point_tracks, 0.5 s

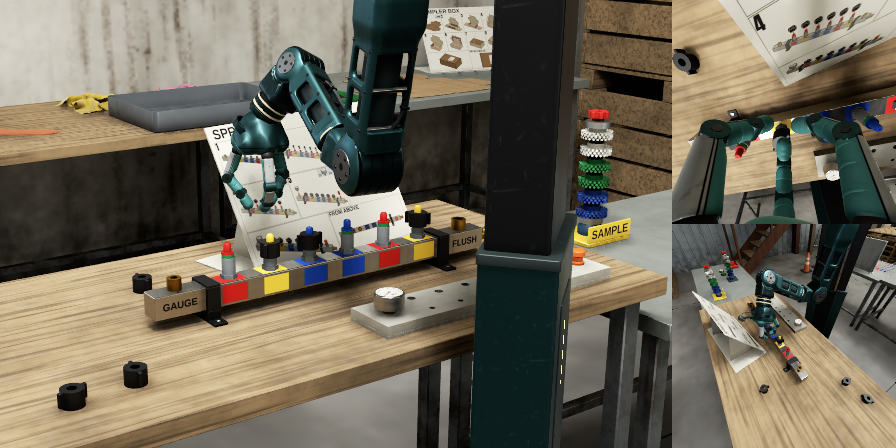R -129 -36 1845, 0 96 28, 99 5 -16, 22, tips 0 -22 149, 16 9 148, -15 9 148. Base. Camera 647, 0 -96 -28
0: (258.9, 133.9, 1.811)
1: (248.5, 201.8, 1.848)
2: (272.4, 202.9, 1.841)
3: (0.000, -0.022, 0.149)
4: (0.016, 0.009, 0.148)
5: (-0.015, 0.009, 0.148)
base: (0.000, 0.000, 0.000)

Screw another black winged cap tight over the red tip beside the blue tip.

0: (189.2, 159.6, 1.813)
1: (174.1, 225.8, 1.857)
2: (210.0, 229.1, 1.838)
3: (0.000, -0.032, 0.152)
4: (0.028, 0.016, 0.152)
5: (-0.028, 0.016, 0.152)
